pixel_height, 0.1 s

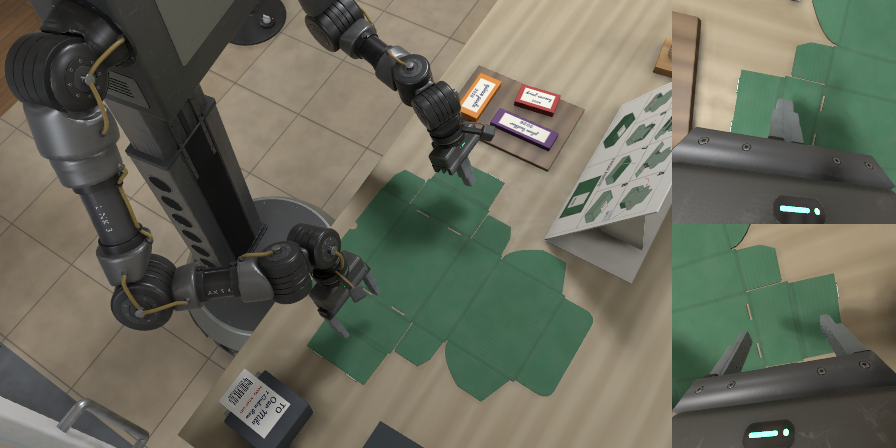R -53 1184 448, 32 92 -24, -59 0 -80, 96. L 188 1183 737, 36 89 -27, -59 0 -81, 0. Base. Camera 1265, -7 88 48, 100 8 0

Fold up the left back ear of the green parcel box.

R373304050510500514500 L489194050504500504500 B500500500
